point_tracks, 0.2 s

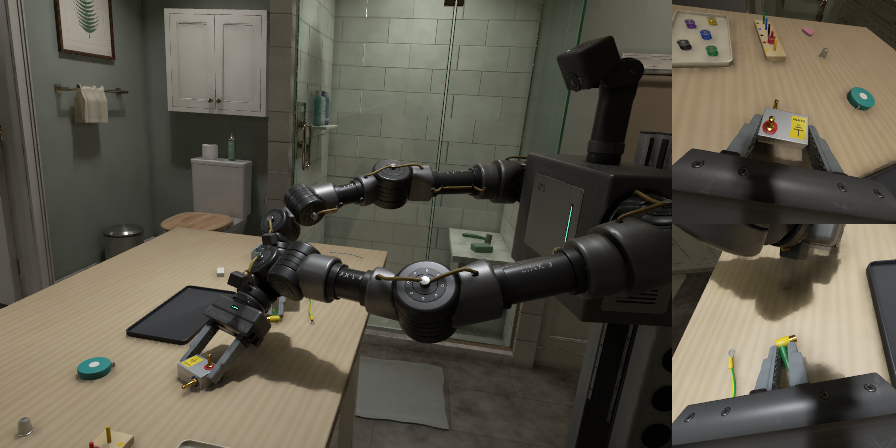R -130 188 974, 0 86 -50, -100 -4 -7, 12. L -223 237 754, -51 70 -50, -81 -20 56, 60. Camera 454, 5 -96 -26
0: (277.7, 259.8, 1.034)
1: (281.9, 310.5, 0.975)
2: (266.8, 310.1, 0.972)
10: (244.9, 308.2, 0.813)
11: (185.9, 356.9, 0.776)
12: (216.7, 374.6, 0.732)

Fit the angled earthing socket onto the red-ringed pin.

0: (277.5, 260.9, 1.031)
1: (281.8, 311.8, 0.972)
2: (266.6, 311.4, 0.969)
10: (244.8, 308.4, 0.813)
11: (187.6, 358.2, 0.773)
12: (214.6, 373.7, 0.734)
